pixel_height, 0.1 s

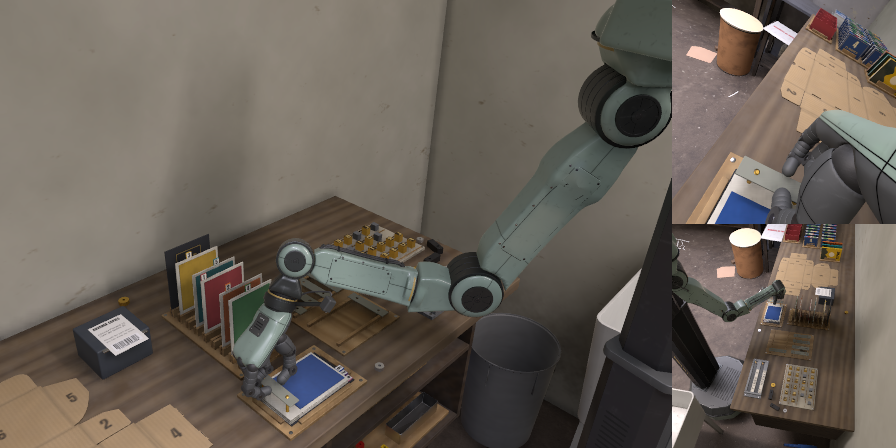R -92 849 877, 19 98 0, -74 14 -65, 8, tips 22 36 129, 24 72 131, 8 54 76, -13 52 68. Base. Camera 899, 2 48 88, 100 -3 0

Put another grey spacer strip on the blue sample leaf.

R273390045500500500492t501507496i500496499m500500500r500500500 B500500500
